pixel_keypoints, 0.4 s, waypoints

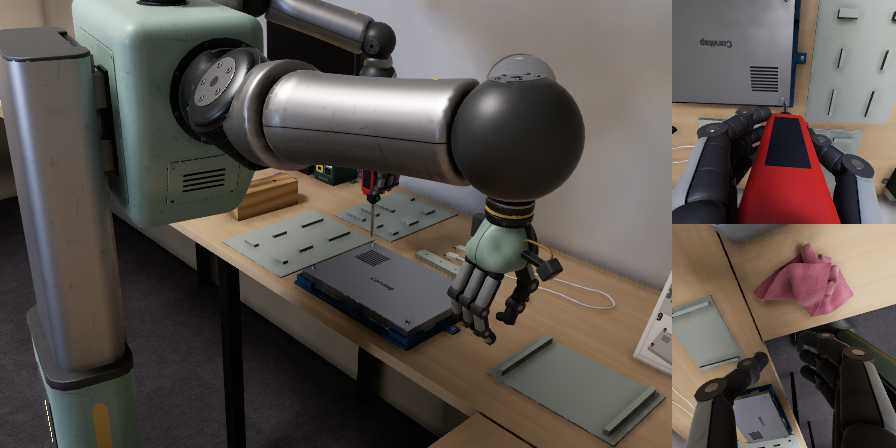R 211 126 926, -2 91 42, -87 19 -46, 36, tips 0 -28 145, 23 26 146, 0 26 147, -23 26 147. L 85 -89 1538, -1 91 41, -64 -32 70, 35, tips 0 28 144, 23 -23 146, 0 -25 146, -23 -22 146. Base. Camera 1532, 2 -91 -42

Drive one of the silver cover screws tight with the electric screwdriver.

R667519500671633499641647501t500500500i500500500m500500500r500500500 L541365500533439497545448504t500462481i500521493m500524491r500520492 B500500500
